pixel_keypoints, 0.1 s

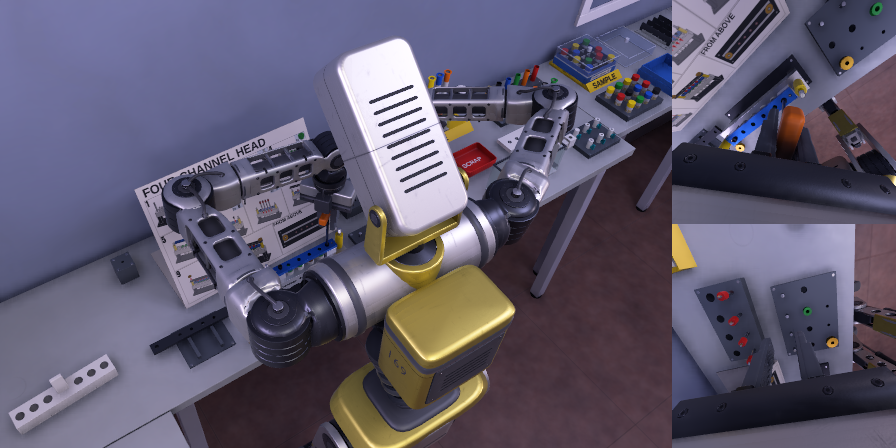R 150 -120 1480, -3 65 76, 56 64 -52, 27. L -18 -4 1349, -3 65 76, 95 27 -19, 15. Base. Camera 1216, 3 -65 -76

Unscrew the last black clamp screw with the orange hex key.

R568366500 L491438501495497503485495499 B500500500
